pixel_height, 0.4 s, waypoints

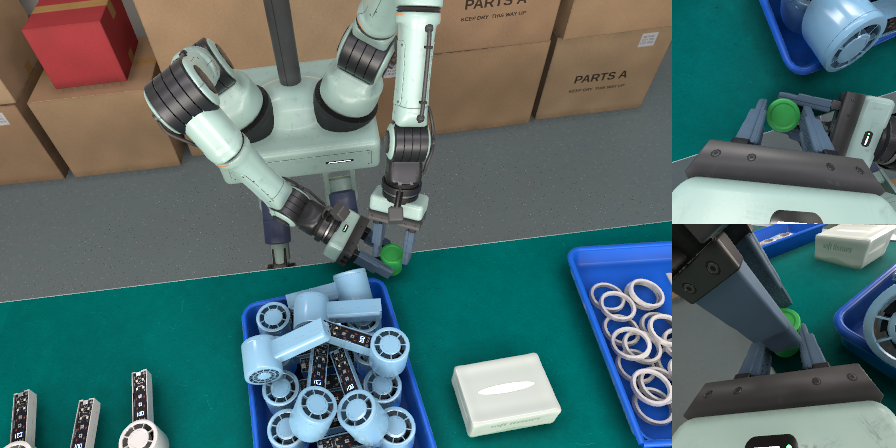R 44 821 577, 85 37 -37, -40 -1 -92, 38. L 48 784 573, -12 94 -31, -93 0 37, 47. Camera 842, -6 77 64, 100 7 0

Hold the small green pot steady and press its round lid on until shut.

R389261021500500500494 L391251058500500500515
